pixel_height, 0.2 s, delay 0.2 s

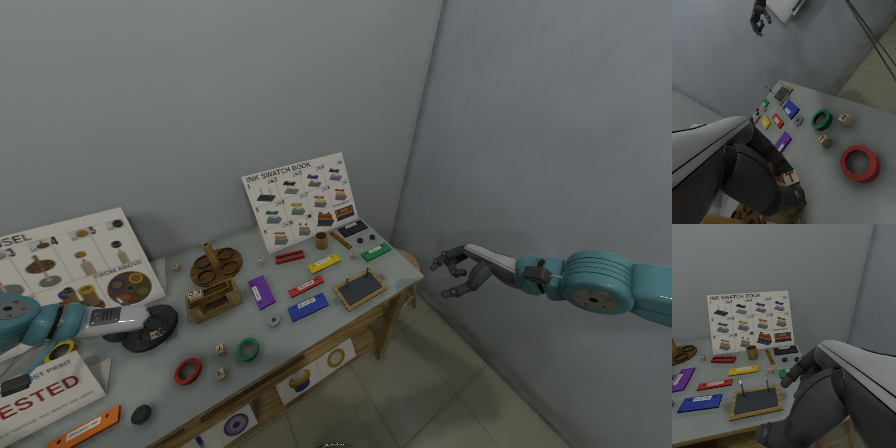R 227 404 291, -67 74 -2, -2 1 100, 34, tips 15 13 125, 15 80 125, 6 44 74. L -418 529 230, 6 98 17, -90 13 -42, 9, tips 15 -28 124, 16 -60 126, 7 -44 63. Base. Camera 653, 0 65 76, 100 0 0

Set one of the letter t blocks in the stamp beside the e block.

R440278249500500500501t500500500i500500500m500500500 L164321129499464495491t501486496i502514495m500500500 B500500500
